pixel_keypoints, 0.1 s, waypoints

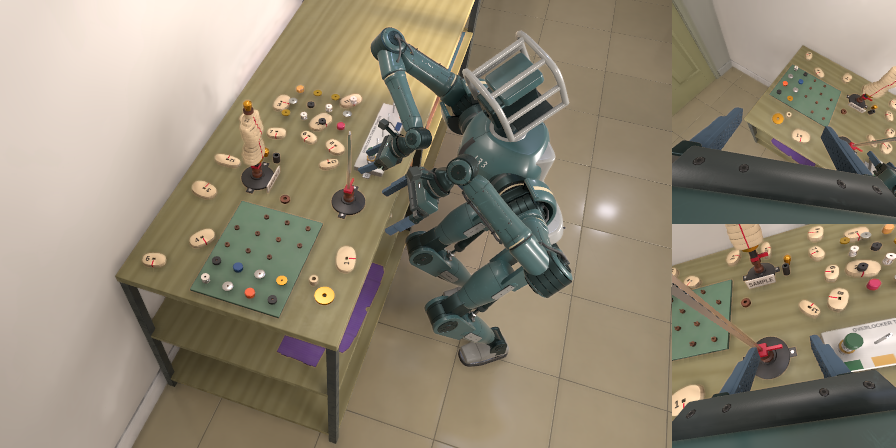R 95 -195 2000, -69 24 68, 33 -73 59, 71. L 129 -32 1542, -74 43 52, -1 -78 62, 110. Base. Camera 1585, 0 -62 -78

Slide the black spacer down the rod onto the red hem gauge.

R541365518509400517518370517 L593444500551448500554510500 B500500500
